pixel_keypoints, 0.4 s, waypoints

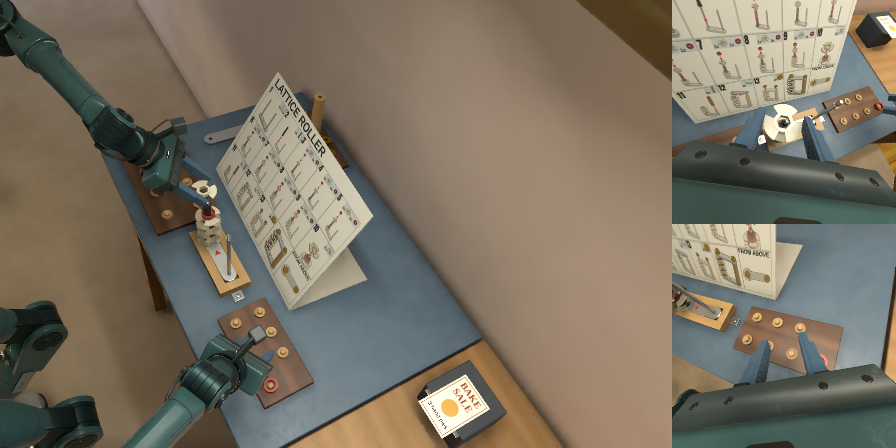R -145 232 1096, 25 -6 97, 86 47 -19, 40. L -265 -71 1174, 60 46 65, 0 82 -58, 51. Base. Camera 1131, 13 -58 -81

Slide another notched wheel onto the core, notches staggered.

R409758495421711495449737495 L321405500368472502372435497 B500500500
